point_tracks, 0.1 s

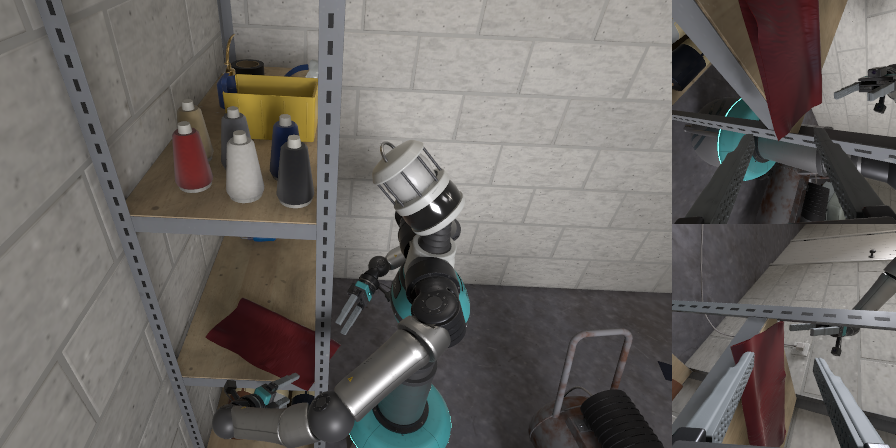R 19 304 1262, -52 73 -43, -21 -60 -77, 64. L -124 442 1126, 50 3 87, 36 -92 -18, 64. Camera 1079, 4 -80 -61
0: (361.4, 292.3, 1.314)
1: (344.2, 330.1, 1.294)
2: (338.7, 318.5, 1.230)
10: (259.3, 403.4, 1.022)
11: (294.0, 374.6, 1.119)
12: (283.4, 401.3, 1.134)

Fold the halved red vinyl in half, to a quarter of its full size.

0: (364.3, 299.6, 1.324)
1: (346.0, 336.3, 1.313)
2: (341.5, 327.0, 1.244)
10: (259.3, 403.4, 1.022)
11: (294.0, 374.6, 1.119)
12: (283.3, 401.3, 1.134)
